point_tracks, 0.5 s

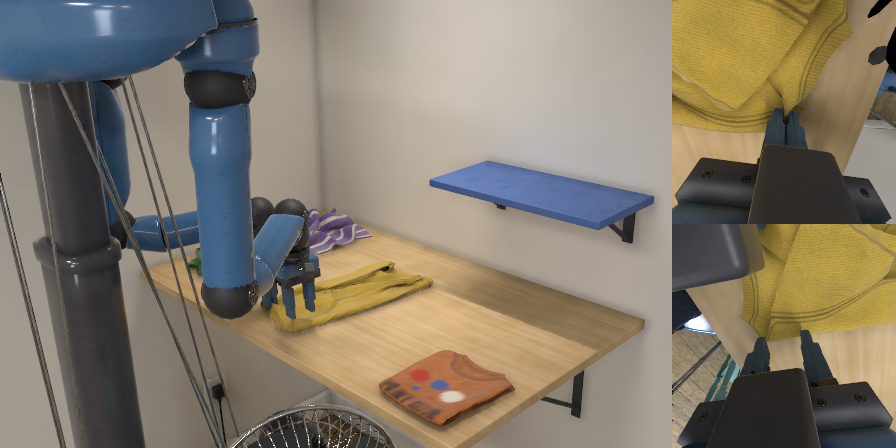R -80 190 1717, 8 93 37, 82 -27 50, 40. L -157 183 1824, 8 93 36, -83 27 -49, 6. Base. Camera 815, -4 -94 -34
0: (294.1, 259.0, 1.673)
1: (287.9, 312.1, 1.702)
2: (310.5, 303.5, 1.732)
10: (262.9, 253.7, 1.780)
11: (264.1, 301.5, 1.817)
12: (273.6, 298.1, 1.830)
base: (0.000, 0.000, 0.000)

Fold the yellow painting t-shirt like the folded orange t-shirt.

0: (292.0, 271.6, 1.685)
1: (286.0, 324.2, 1.714)
2: (308.1, 315.2, 1.745)
10: (262.9, 253.7, 1.780)
11: (263.8, 301.6, 1.817)
12: (273.8, 298.0, 1.831)
